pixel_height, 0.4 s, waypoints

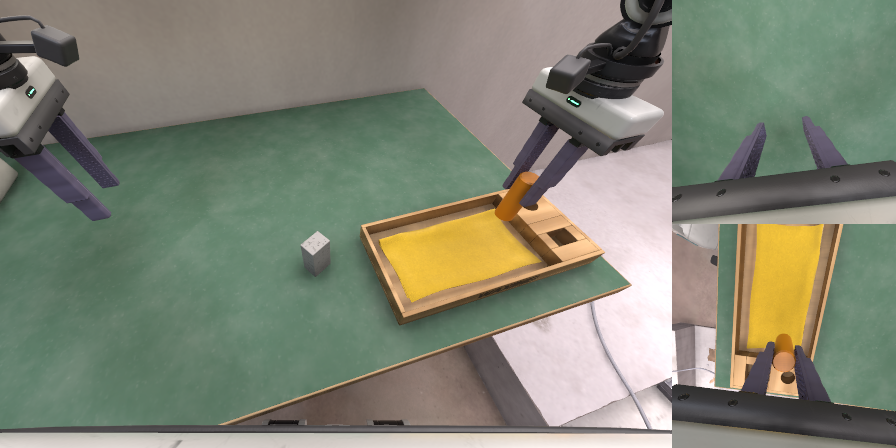R 305 314 320, -1 100 -1, -29 0 96, 31. L -352 292 287, 0 100 1, 29 1 -96, 59. Base. Head 0 52. Camera 442, 0 78 62, 100 0 0

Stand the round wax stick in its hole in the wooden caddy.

R550173121501500499469 L101194149 B500500500
